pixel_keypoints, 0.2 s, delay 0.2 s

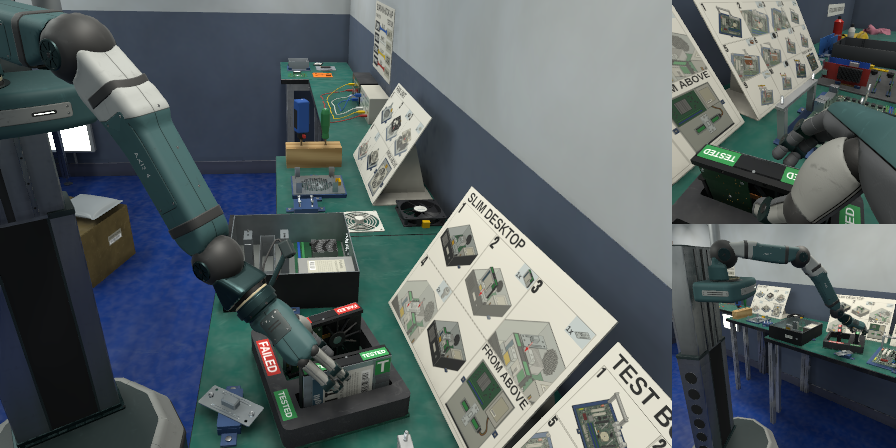R -5 215 787, 59 58 56, 34 45 -83, 42, tips 15 18 124, 24 75 126, 7 75 125. Base. Camera 661, 2 -88 -47

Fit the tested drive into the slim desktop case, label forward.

R450657506492690508507734503t500500500i500501500m500500500 B500500500
